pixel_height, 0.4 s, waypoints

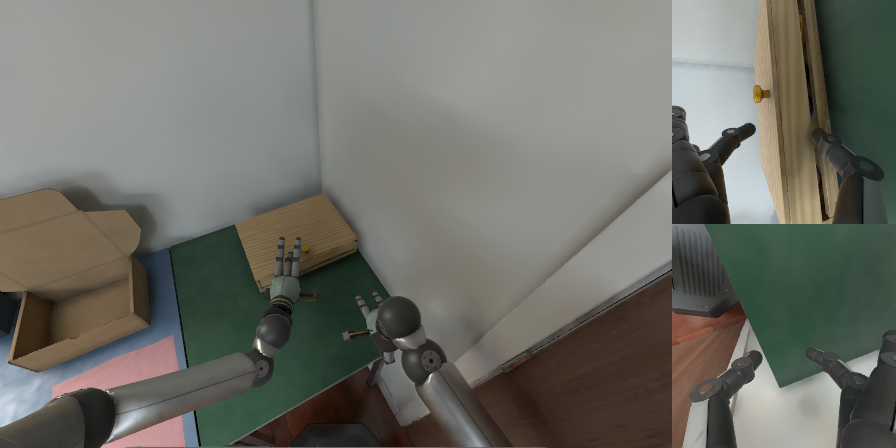R 107 722 250, -3 98 20, -25 -20 95, 50, tips 0 -35 145, 23 103 129, 0 33 146, -23 102 129. L -127 719 451, 5 34 94, -1 94 -34, 65, tips 0 41 145, 23 -102 129, 0 -41 147, -23 -101 131. Base. Head 0 49. Camera 791, 0 76 65, 100 0 0

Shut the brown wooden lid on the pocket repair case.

R377335069500500500499t500500500i500500501m500500500r500500500 L292268065500500500501t500501500i500500501m500500500r500498498 B500500500 E499500
